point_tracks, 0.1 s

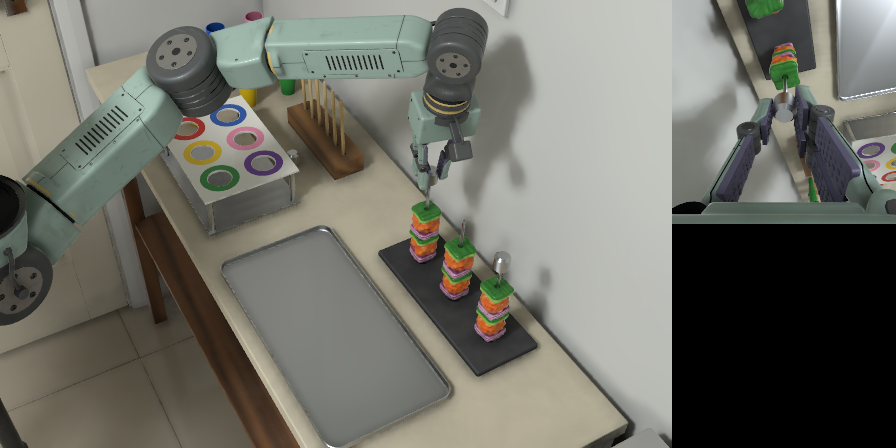R 140 -80 1285, -4 57 82, -97 17 -17, 21. Base. Camera 1049, -1 -71 -70
0: (442.5, 113.0, 1.187)
1: (444.3, 165.9, 1.289)
2: (417.7, 170.4, 1.282)
base: (0.000, 0.000, 0.000)

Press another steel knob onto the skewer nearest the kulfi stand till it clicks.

0: (442.0, 117.9, 1.194)
1: (440.9, 170.6, 1.295)
2: (420.1, 174.1, 1.290)
